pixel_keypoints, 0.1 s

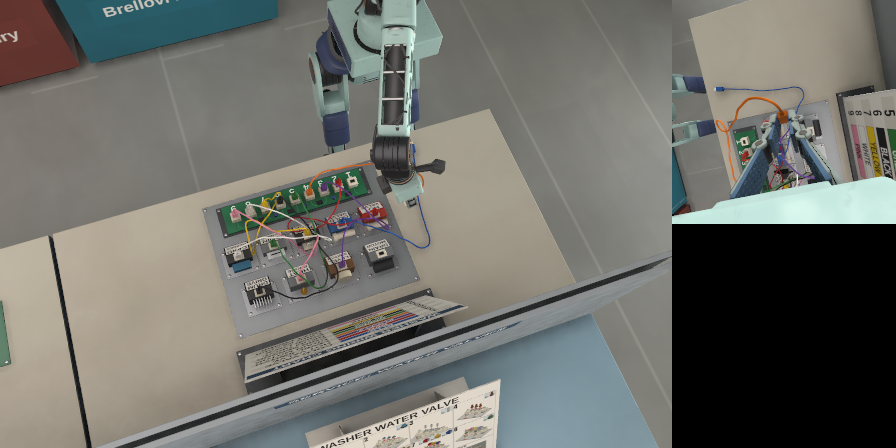R 173 -63 1430, 23 26 94, 36 87 -33, 15. Base. Camera 1550, 3 -37 -93

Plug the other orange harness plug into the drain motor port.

R550439507565463499564474502
